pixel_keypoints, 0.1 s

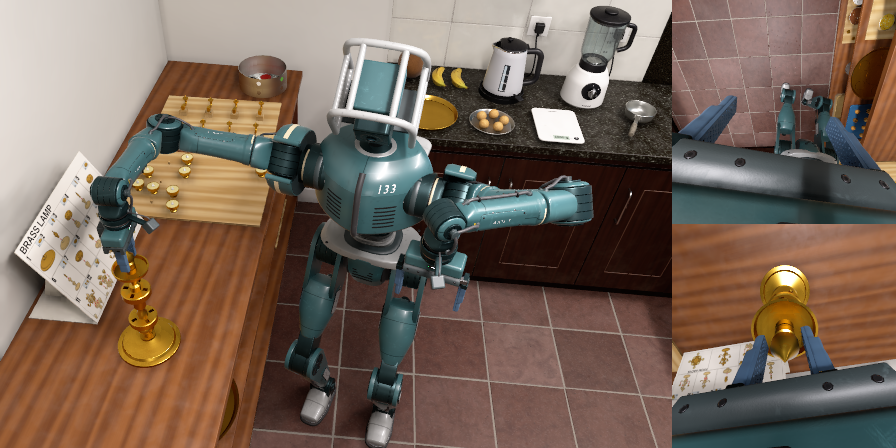R -487 83 1470, -4 73 69, -4 69 -73, 42. L 185 144 1269, -4 73 68, -94 -27 22, 110. Base. Camera 1407, 4 -73 -68

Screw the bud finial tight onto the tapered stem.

R282495500296537500289565500 L599543500 B500500500
